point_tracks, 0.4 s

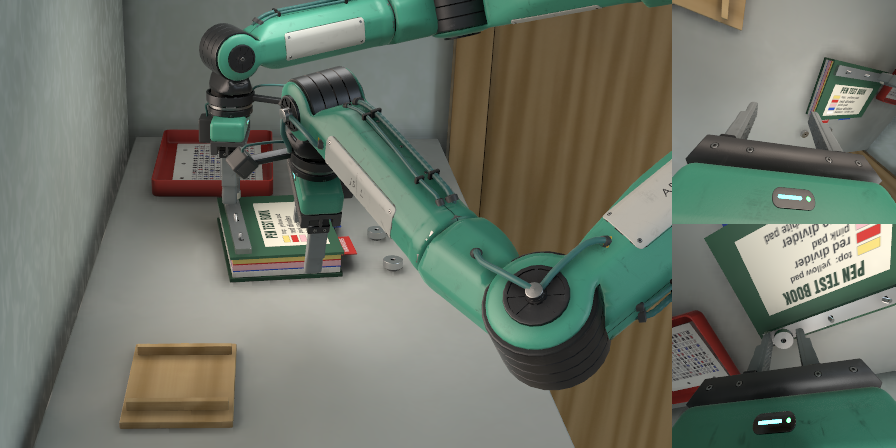R -155 -50 1657, -3 92 39, -2 39 -92, 35. L -34 17 1360, -10 71 70, -17 -71 69, 75. Base. Camera 668, 3 -92 -39
0: (229.7, 111.3, 1.611)
1: (232.2, 182.7, 1.682)
2: (228.4, 195.9, 1.632)
10: (315.2, 163.4, 1.276)
11: (300.9, 209.4, 1.393)
12: (313.0, 265.4, 1.328)
base: (0.000, 0.000, 0.000)

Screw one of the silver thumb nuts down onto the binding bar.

0: (229.5, 111.4, 1.611)
1: (241.6, 185.7, 1.672)
2: (218.3, 192.8, 1.643)
10: (315.2, 163.4, 1.276)
11: (300.9, 209.5, 1.393)
12: (313.0, 265.5, 1.328)
